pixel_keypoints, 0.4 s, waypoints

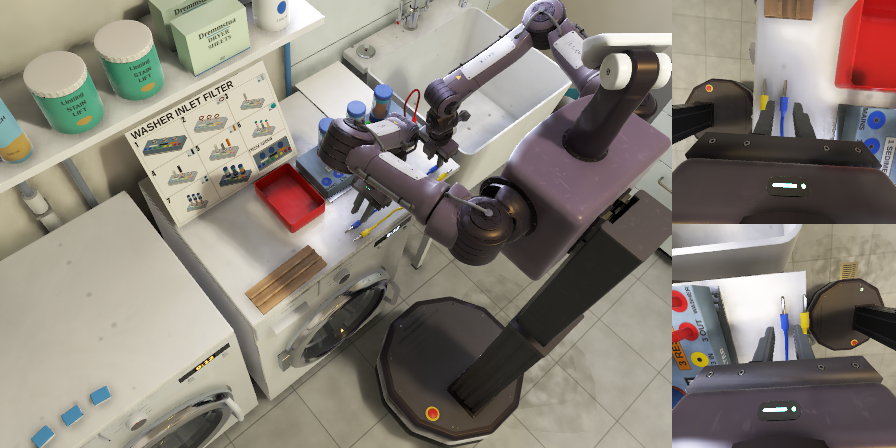R 293 -190 1596, 9 40 91, 65 67 -36, 26. L 66 -28 1487, -33 67 66, -64 -67 36, 26. Base. Camera 1320, 5 -51 -86

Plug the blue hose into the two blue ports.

R598384526590409524601423524 L537450528516487527527504527 B500500500
